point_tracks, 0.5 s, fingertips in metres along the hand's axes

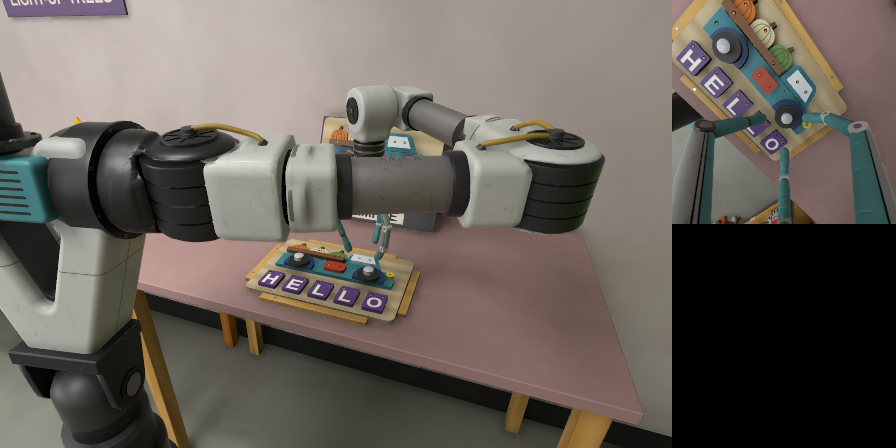R 66 49 846, 2 88 47, 100 -1 -2, 63, tips 0 -37 200, 33 20 200, -33 20 200. Base. Camera 546, -1 -88 -47
0: (367.0, 194.5, 0.790)
1: (346.6, 245.9, 0.846)
2: (385.2, 245.5, 0.845)
3 thumb: (0.000, -0.037, 0.200)
4 index: (0.033, 0.020, 0.200)
5 middle: (-0.033, 0.020, 0.200)
base: (0.000, 0.000, 0.000)

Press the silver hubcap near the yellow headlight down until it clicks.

0: (350.2, 165.9, 0.757)
1: (325.3, 221.5, 0.813)
2: (375.1, 221.0, 0.812)
3 thumb: (0.000, -0.048, 0.199)
4 index: (0.041, 0.024, 0.200)
5 middle: (-0.041, 0.024, 0.199)
